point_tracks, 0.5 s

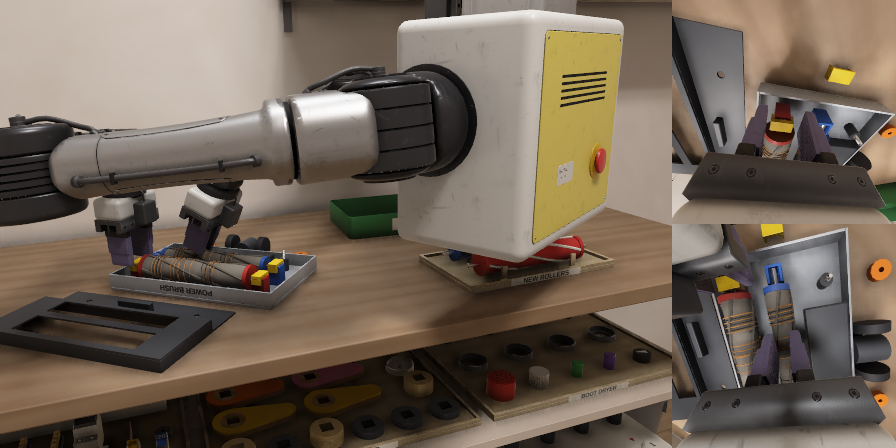R -234 30 972, -37 84 39, 35 -26 90, 17. L -344 50 959, 3 96 28, 34 -27 90, 39. Base. Camera 352, -3 -96 -27
0: (219.2, 179.6, 0.925)
1: (192.3, 243.8, 0.955)
2: (204.5, 237.5, 0.988)
10: (122.2, 182.9, 0.926)
11: (143.0, 247.0, 0.986)
12: (119.8, 258.2, 0.933)
base: (0.000, 0.000, 0.000)

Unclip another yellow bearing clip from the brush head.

0: (220.3, 187.7, 0.928)
1: (193.6, 251.4, 0.959)
2: (205.4, 245.0, 0.991)
10: (123.8, 190.6, 0.926)
11: (137.3, 257.9, 0.968)
12: (129.5, 261.8, 0.950)
